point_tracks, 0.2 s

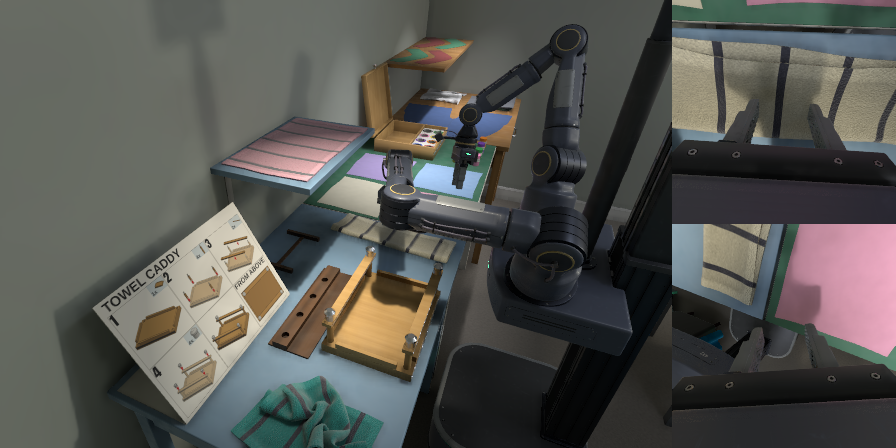R 403 -134 1376, -10 95 31, 4 -30 95, 46. L 192 -1 1367, 0 85 53, 89 24 -39, 55. Base. Camera 794, 0 -84 -54
0: (463.5, 146.4, 1.339)
1: (458.8, 184.8, 1.344)
2: (454.1, 180.5, 1.407)
10: (395.8, 190.3, 1.303)
11: (404.0, 225.4, 1.352)
12: (382.4, 219.9, 1.381)
base: (0.000, 0.000, 0.000)

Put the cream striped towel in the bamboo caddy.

0: (463.5, 146.4, 1.339)
1: (458.9, 184.8, 1.344)
2: (454.2, 180.6, 1.407)
10: (395.1, 197.0, 1.314)
11: (403.2, 231.5, 1.364)
12: (382.0, 225.7, 1.394)
